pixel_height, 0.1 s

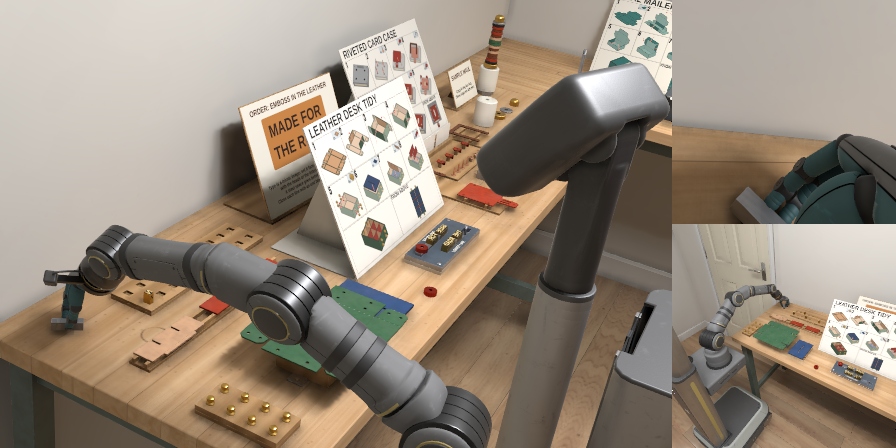R -327 869 1257, -24 97 -8, -30 0 95, 11, tips 13 26 105, 18 50 105, 3 49 105. Base. Camera 887, 6 46 89, 99 -12 0

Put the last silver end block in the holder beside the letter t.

R068317018500500500489t501515495i499492497m501496498 B500500500
